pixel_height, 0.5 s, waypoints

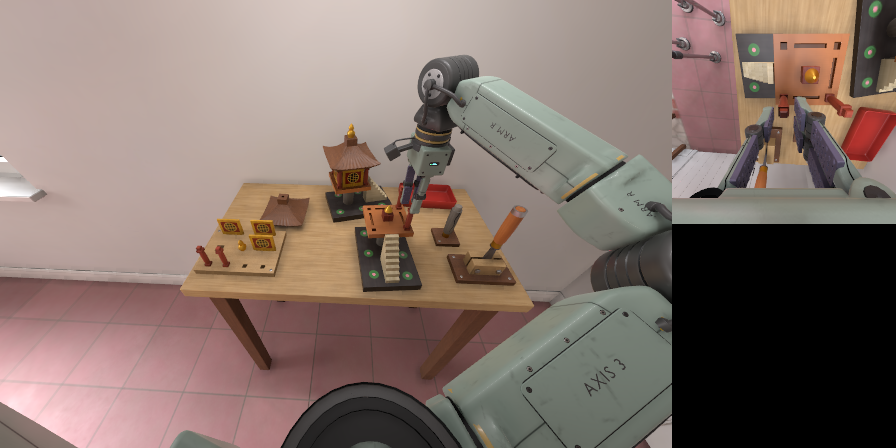R 181 340 439, 0 100 0, -4 0 100, 26. Base. Camera 547, 0 68 73, 100 0 0

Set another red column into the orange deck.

R379200217500500500503 B500500500
